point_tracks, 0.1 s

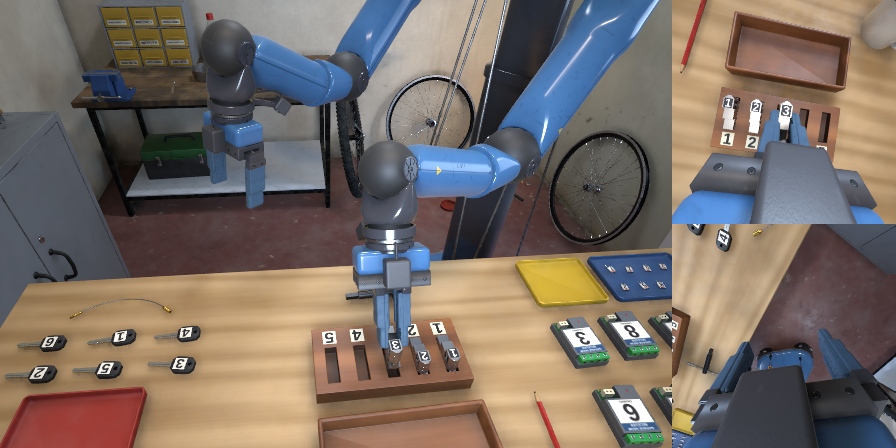R -171 -64 711, -9 83 56, -72 -44 53, 94. L 77 151 564, 5 99 14, -99 6 -9, 16. Camera 557, 1 -77 -64
0: (231.3, 118.2, 0.644)
1: (255.7, 199.3, 0.680)
2: (216.1, 173.4, 0.741)
10: (388.8, 247.6, 0.547)
11: (378.4, 335.2, 0.562)
12: (404.1, 332.9, 0.566)

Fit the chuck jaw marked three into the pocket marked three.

0: (230.9, 118.3, 0.644)
1: (255.3, 199.4, 0.680)
2: (215.8, 173.5, 0.741)
10: (390.0, 250.7, 0.552)
11: (385.4, 336.9, 0.568)
12: (399.7, 335.7, 0.570)
